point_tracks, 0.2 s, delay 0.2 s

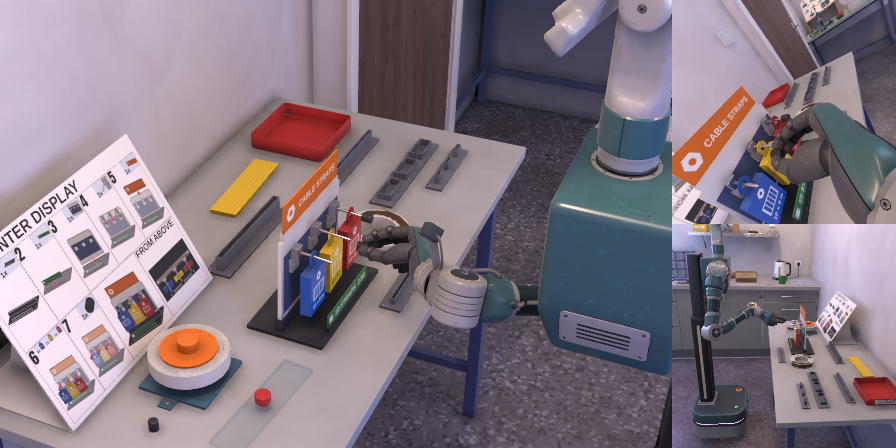R 53 36 1668, -85 -1 52, 45 -53 72, 7, tips 16 35 124, 24 55 125, 7 58 126, -10 42 56, -22 42 51. Base. Camera 1893, 0 -84 -55
0: (436.1, 247.2, 1.605)
1: (364.7, 250.3, 1.659)
2: (371.8, 241.1, 1.678)
3: (0.016, 0.035, 0.124)
4: (0.024, 0.055, 0.125)
5: (0.007, 0.058, 0.126)
6: (-0.010, 0.042, 0.056)
7: (-0.022, 0.042, 0.051)
base: (0.000, 0.000, 0.000)

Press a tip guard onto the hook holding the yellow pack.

0: (433.2, 250.4, 1.648)
1: (364.1, 244.8, 1.701)
2: (369.8, 238.7, 1.715)
3: (0.017, 0.049, 0.119)
4: (0.023, 0.049, 0.123)
5: (0.006, 0.050, 0.122)
6: (-0.011, 0.042, 0.056)
